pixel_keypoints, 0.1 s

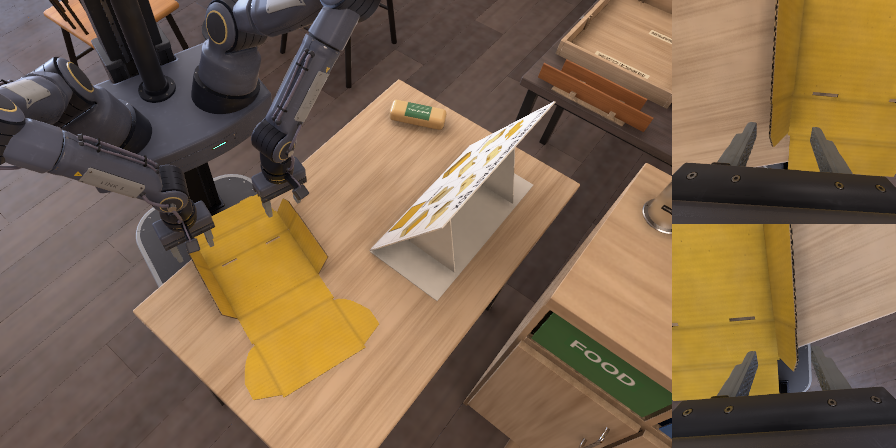R -313 54 1177, -1 53 85, -85 45 -29, 64. L -124 -46 1242, 0 53 85, -85 45 -29, 64. Base. Camera 1086, 0 -53 -85

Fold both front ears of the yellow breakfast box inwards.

R349499518372534512354548523 L443431516438484518455472510 B500500500
